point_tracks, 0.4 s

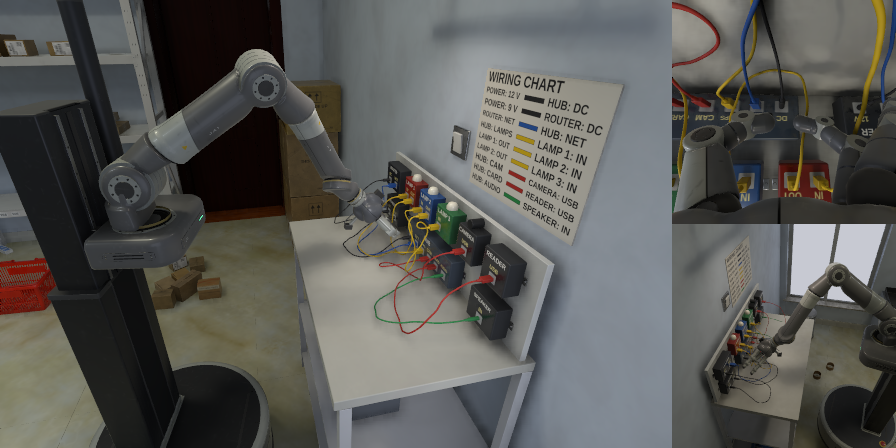R 195 16 1265, 69 54 48, -23 -47 85, 22, tips 0 -24 158, 30 124 157, 0 22 160, -30 125 157. Camera 671, -1 -89 -45
0: (369.3, 208.2, 1.206)
1: (394.2, 230.8, 1.246)
2: (389.7, 224.8, 1.283)
3: (0.000, -0.024, 0.158)
4: (0.030, 0.124, 0.157)
5: (0.000, 0.022, 0.160)
6: (-0.030, 0.125, 0.157)

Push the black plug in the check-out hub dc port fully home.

0: (373.9, 215.6, 1.232)
1: (400.7, 234.7, 1.268)
2: (397.6, 230.6, 1.295)
3: (0.000, -0.018, 0.156)
4: (0.030, 0.121, 0.160)
5: (0.000, 0.012, 0.156)
6: (-0.030, 0.121, 0.160)
